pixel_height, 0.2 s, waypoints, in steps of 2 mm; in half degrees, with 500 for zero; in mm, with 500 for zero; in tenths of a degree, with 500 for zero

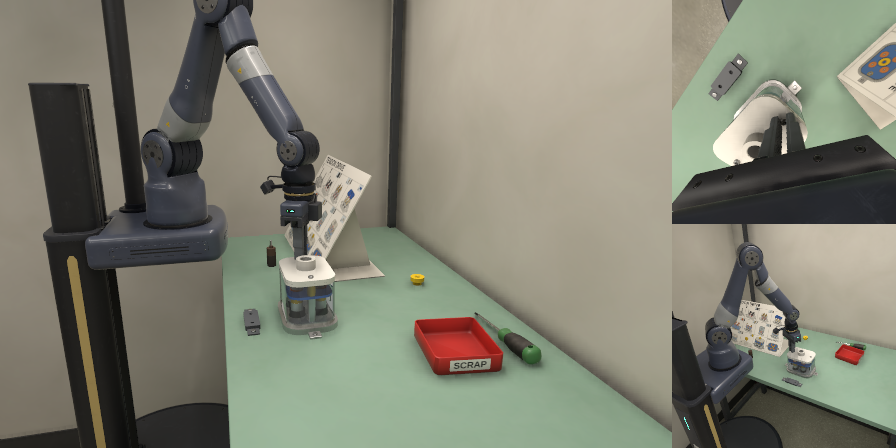R -77 333 972, 0 100 0, 25 0 97, 10. Base. Camera 1276, 0 27 96, 100 0 0

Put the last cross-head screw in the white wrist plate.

R300252471500500500515 B500500500
